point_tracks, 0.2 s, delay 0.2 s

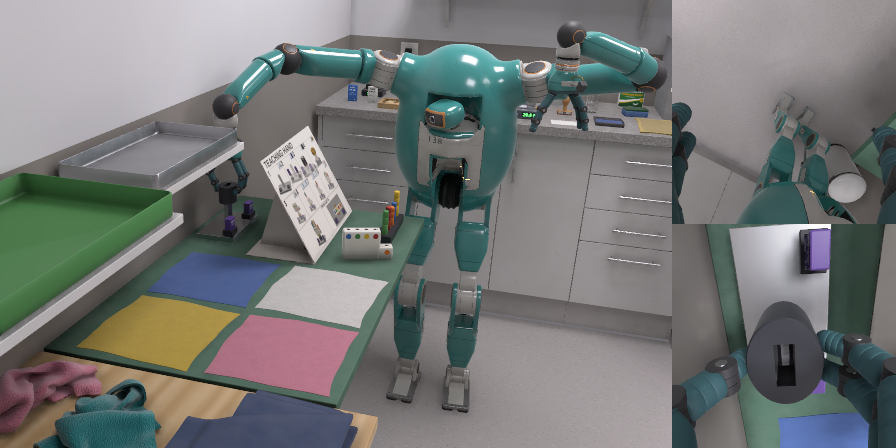R -312 -103 2041, -4 93 36, 96 13 -23, 42, tips 0 -30 145, 12 30 146, -12 28 146. L 594 -262 1902, -3 93 36, -96 7 -27, 126, tips 0 75 145, 12 -74 147, -12 -74 147. Base. Camera 776, 3 -93 -36
0: (225.4, 146.3, 1.998)
1: (216.1, 185.8, 2.048)
2: (236.1, 188.3, 2.034)
3: (0.000, -0.030, 0.145)
4: (0.012, 0.030, 0.146)
5: (-0.012, 0.028, 0.146)
10: (564.1, 79.4, 1.859)
11: (533.3, 125.6, 1.883)
12: (581.4, 123.6, 1.922)
13: (0.000, 0.075, 0.145)
14: (0.012, -0.074, 0.147)
15: (-0.012, -0.074, 0.147)
base: (0.000, 0.000, 0.000)

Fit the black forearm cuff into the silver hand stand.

0: (225.5, 149.9, 2.001)
1: (218.5, 189.4, 2.050)
2: (233.6, 191.5, 2.040)
3: (0.000, -0.002, 0.134)
4: (0.012, 0.005, 0.139)
5: (-0.012, 0.005, 0.139)
10: (564.0, 79.3, 1.859)
11: (533.2, 125.6, 1.883)
12: (581.4, 123.5, 1.922)
